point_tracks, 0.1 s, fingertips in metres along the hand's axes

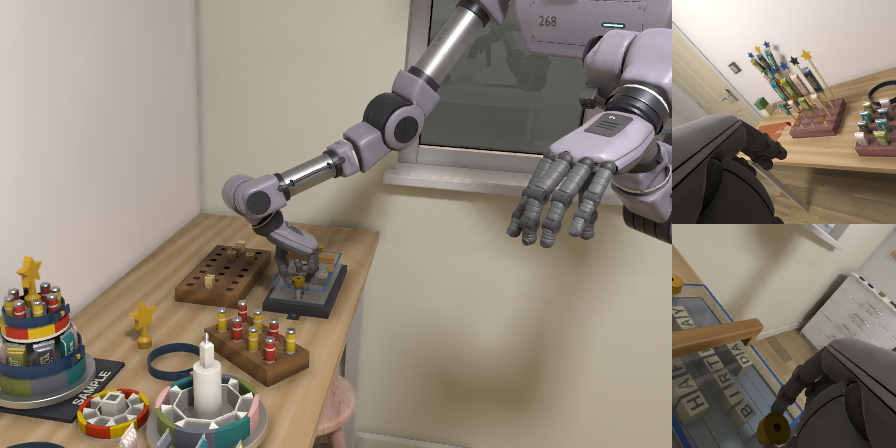R -77 113 1325, 0 93 36, 97 -8 21, 13, tips 15 27 124, 22 66 125, 5 43 74, -11 40 66, -27 38 59. L 241 6 701, -19 95 23, 80 1 60, 96, tips 15 12 123, 26 -105 124, 5 -106 125, -16 -106 122, -40 -102 103. Base. Camera 620, 5 -94 -33
0: (296.6, 223.5, 1.282)
1: (289.8, 278.5, 1.322)
2: (305.4, 277.0, 1.329)
3 thumb: (0.015, 0.027, 0.124)
4 index: (0.022, 0.066, 0.125)
5 middle: (0.005, 0.043, 0.074)
6 ring: (-0.011, 0.040, 0.066)
7 little: (-0.027, 0.038, 0.059)
10: (586.3, 119.4, 0.674)
11: (585.7, 228.6, 0.736)
12: (523.0, 228.1, 0.666)
13 thumb: (0.015, 0.012, 0.123)
14 index: (0.026, -0.105, 0.124)
15 middle: (0.005, -0.106, 0.125)
16 ring: (-0.016, -0.106, 0.122)
17 little: (-0.040, -0.102, 0.103)
base: (0.000, 0.000, 0.000)

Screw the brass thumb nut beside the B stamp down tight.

0: (296.3, 223.6, 1.284)
1: (290.3, 278.1, 1.325)
2: (304.3, 277.8, 1.327)
3 thumb: (0.015, 0.030, 0.124)
4 index: (0.022, 0.065, 0.125)
6 ring: (-0.012, 0.041, 0.065)
